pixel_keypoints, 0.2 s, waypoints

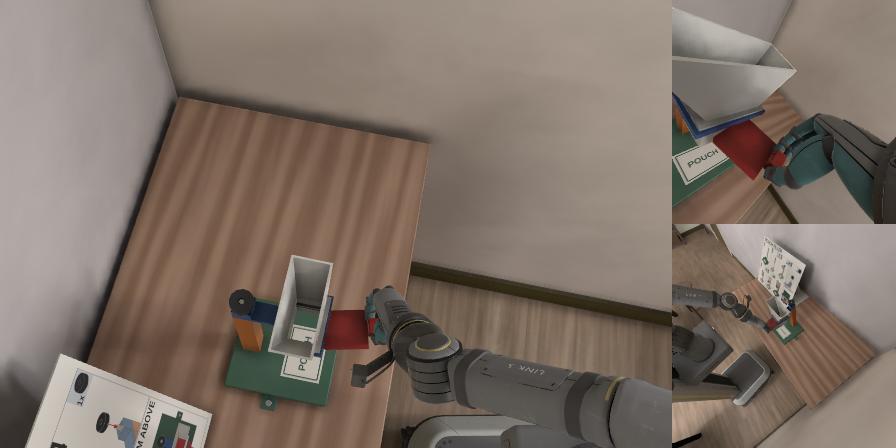R 55 141 1000, -19 40 90, -11 -92 38, 18, tips 13 20 105, 18 51 105, 3 50 106. Base. Camera 1166, 3 -40 -91

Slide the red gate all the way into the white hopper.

R556615497534663501533639495t501510498i499495499m501496498 B500500500
